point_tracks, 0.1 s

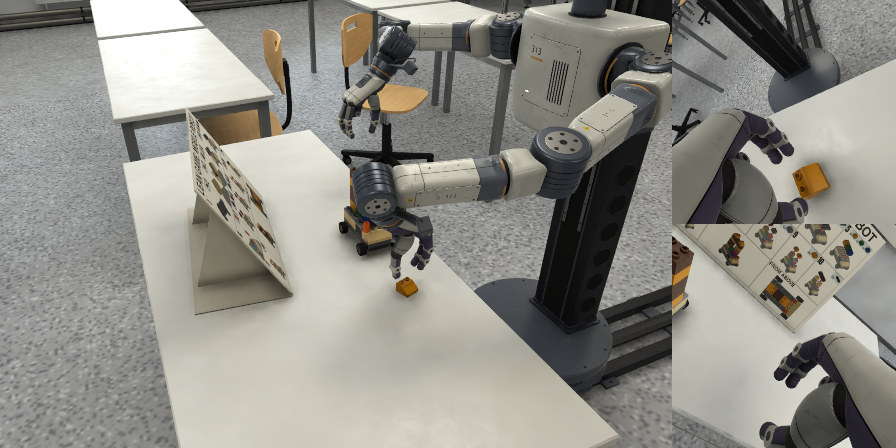R 63 -237 1378, 2 85 53, -93 22 -31, 43, tips 15 17 124, 24 76 126, 7 76 125, -10 40 66, -21 39 60. L 140 84 1062, -7 85 52, -76 30 -58, 44, tips 15 -18 124, 24 -76 125, 6 -76 125, -10 -40 66, -22 -39 59. Base. Camera 1455, -2 -85 -53
0: (360.0, 82.6, 1.314)
1: (371.4, 127.2, 1.388)
2: (348.5, 131.4, 1.368)
3: (0.015, 0.017, 0.124)
4: (0.024, 0.076, 0.126)
5: (0.007, 0.076, 0.125)
6: (-0.010, 0.040, 0.066)
7: (-0.021, 0.039, 0.060)
10: (415.6, 213.2, 0.999)
11: (395.4, 271.8, 1.043)
12: (417.6, 260.5, 1.080)
13: (0.015, -0.018, 0.124)
14: (0.024, -0.076, 0.125)
15: (0.006, -0.076, 0.125)
16: (-0.010, -0.040, 0.066)
17: (-0.022, -0.039, 0.059)
base: (0.000, 0.000, 0.000)

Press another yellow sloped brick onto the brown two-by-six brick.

0: (360.1, 82.5, 1.315)
1: (371.4, 127.1, 1.388)
2: (348.6, 131.3, 1.368)
6: (-0.010, 0.040, 0.065)
10: (415.6, 213.1, 0.999)
11: (395.4, 271.8, 1.043)
12: (417.7, 260.6, 1.080)
13: (0.015, -0.017, 0.124)
17: (-0.021, -0.039, 0.059)
